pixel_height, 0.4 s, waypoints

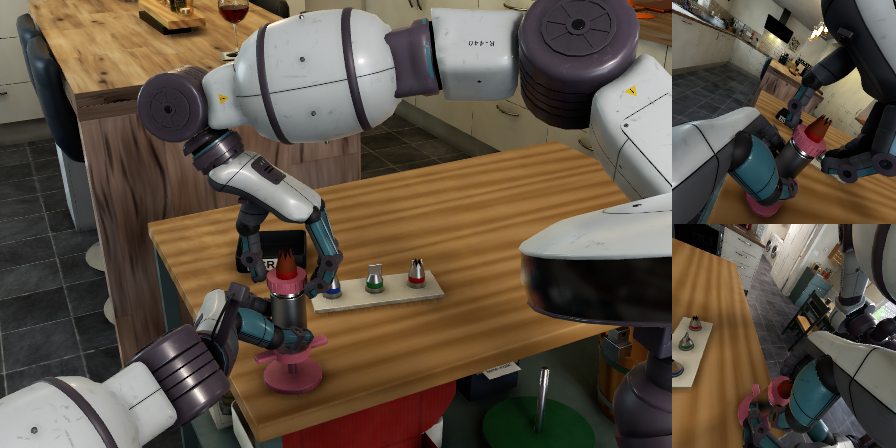R -75 484 852, -2 100 0, 95 1 -31, 56, tips 21 20 153, 30 96 154, 6 96 154. L -82 563 851, 70 47 54, 62 0 -79, 39, tips 21 -26 153, 30 -85 155, 6 -85 154. Camera 647, -1 44 90, 100 3 0

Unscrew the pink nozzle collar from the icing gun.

R287272164499556499489t500503500i500493500m500492500 L284324084500500500485t502468491i500521494m500512496
